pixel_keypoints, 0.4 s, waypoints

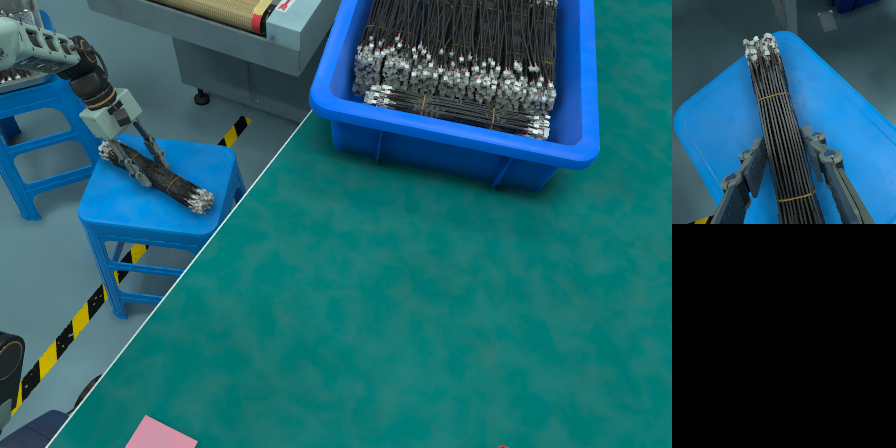R -406 -121 1255, 32 68 66, -52 71 -48, 46. Camera 1508, 6 -54 -84

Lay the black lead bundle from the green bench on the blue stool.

R285352500329399504303437496
